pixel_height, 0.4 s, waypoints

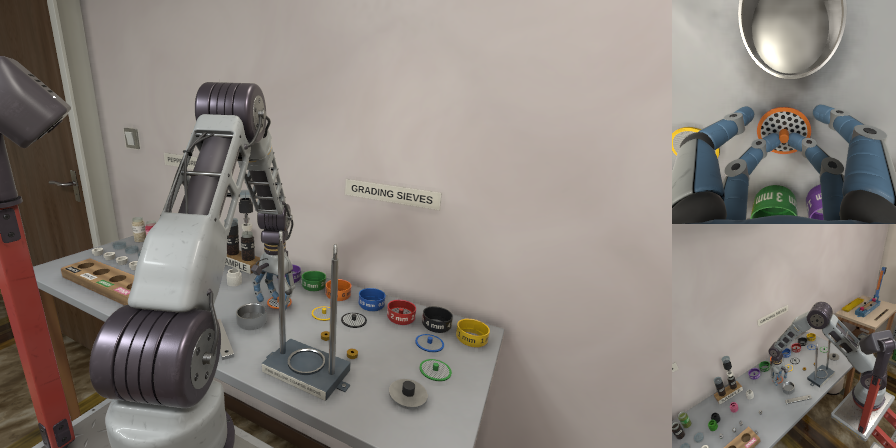R -159 568 987, 0 100 0, -87 0 49, 65, tips 18 -41 147, 18 41 146, -18 11 147, -18 -12 147. Base. Camera 599, 1 32 95, 100 -3 0

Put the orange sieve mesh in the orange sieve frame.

R285283072500500500501t500501500i500500500m500486494r500514494 B500500500
